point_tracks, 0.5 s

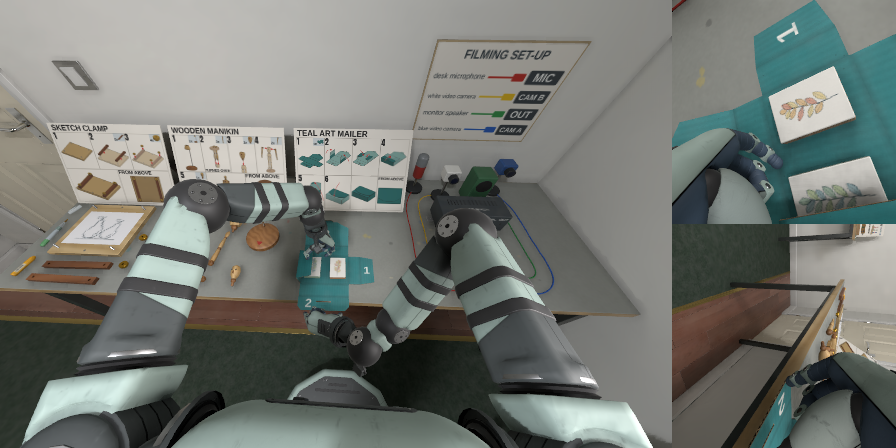R -38 255 629, 1 -1 100, -100 -2 1, 60, tips 13 -10 103, 12 88 104, 5 36 63, -8 34 55. L -62 108 736, -43 74 52, -76 1 -65, 42, tips 12 -2 99, 13 -76 99, 5 -37 62, -8 -34 56. Base. Camera 665, 0 -63 -78
0: (317.5, 335.8, 0.509)
1: (335.5, 314.3, 0.629)
2: (307.2, 313.5, 0.629)
3: (0.013, -0.010, 0.103)
4: (0.012, 0.088, 0.104)
5: (0.005, 0.036, 0.063)
6: (-0.008, 0.034, 0.055)
10: (331.8, 229.4, 0.674)
11: (308.3, 256.8, 0.715)
12: (323.6, 254.8, 0.756)
13: (0.012, -0.002, 0.099)
14: (0.013, -0.076, 0.099)
15: (0.005, -0.037, 0.062)
16: (-0.008, -0.034, 0.056)
base: (0.000, 0.000, 0.000)

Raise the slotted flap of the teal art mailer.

0: (318.9, 336.4, 0.527)
1: (335.6, 315.3, 0.647)
2: (308.1, 314.8, 0.647)
3: (0.013, -0.010, 0.104)
4: (0.012, 0.089, 0.104)
5: (0.005, 0.036, 0.062)
6: (-0.008, 0.033, 0.056)
10: (332.0, 230.7, 0.680)
11: (307.2, 258.0, 0.717)
12: (324.5, 255.8, 0.764)
13: (0.011, -0.003, 0.098)
14: (0.012, -0.097, 0.095)
